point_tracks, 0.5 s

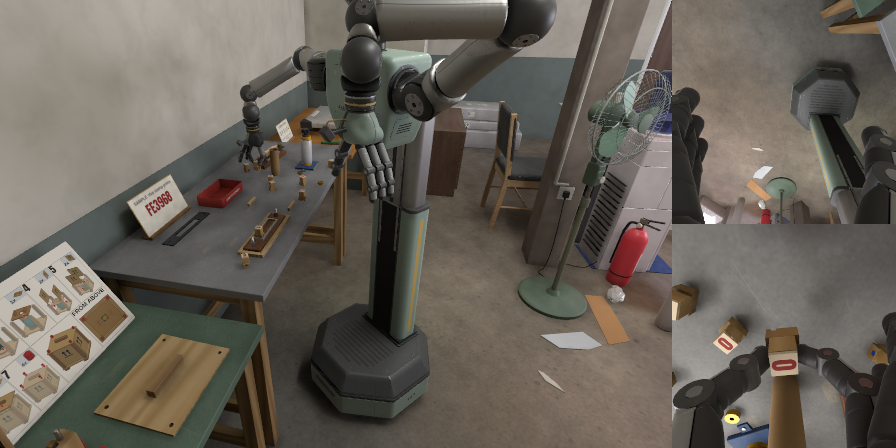R -375 -291 1814, 0 86 51, -84 -28 47, 15, tips 0 -18 144, 23 83 143, 0 15 145, -23 83 143. L 46 -91 809, 0 87 50, -60 -39 69, 126, tips 0 76 145, 23 -74 147, 0 -74 147, -23 -74 147. Base. Camera 757, 0 -87 -50
0: (252.6, 136.4, 1.753)
1: (258.2, 162.0, 1.806)
2: (252.6, 160.5, 1.822)
3: (0.000, -0.018, 0.144)
4: (0.023, 0.083, 0.143)
5: (0.000, 0.015, 0.145)
6: (-0.023, 0.083, 0.143)
10: (358.5, 122.4, 0.749)
11: (335.7, 169.1, 0.859)
12: (380.7, 191.2, 0.758)
13: (0.000, 0.076, 0.145)
14: (0.023, -0.074, 0.147)
15: (0.000, -0.074, 0.147)
16: (-0.023, -0.074, 0.147)
base: (0.000, 0.000, 0.000)

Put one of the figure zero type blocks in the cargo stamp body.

0: (252.1, 133.1, 1.745)
1: (256.6, 158.6, 1.801)
2: (253.4, 157.8, 1.811)
3: (0.000, 0.006, 0.133)
4: (0.023, 0.078, 0.145)
5: (0.000, -0.022, 0.123)
6: (-0.023, 0.078, 0.146)
10: (358.3, 122.4, 0.749)
11: (335.5, 169.1, 0.859)
12: (380.6, 191.3, 0.758)
